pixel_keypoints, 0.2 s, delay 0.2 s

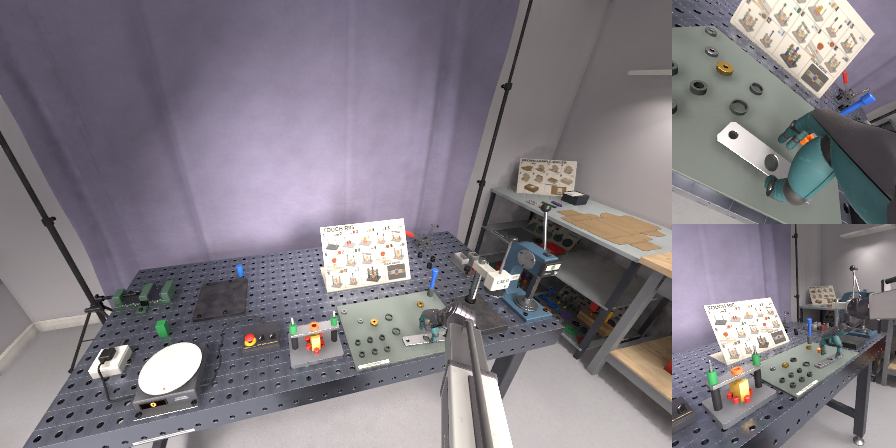R 339 405 1001, -1 89 46, -15 -46 88, 50, tips 15 15 122, 24 80 123, 6 80 123, -9 31 78, -18 32 70. Base. Camera 1720, 0 -88 -47

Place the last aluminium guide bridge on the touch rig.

R594625499594675494585648504t500500500i500500499m500501500r500500499l500500501
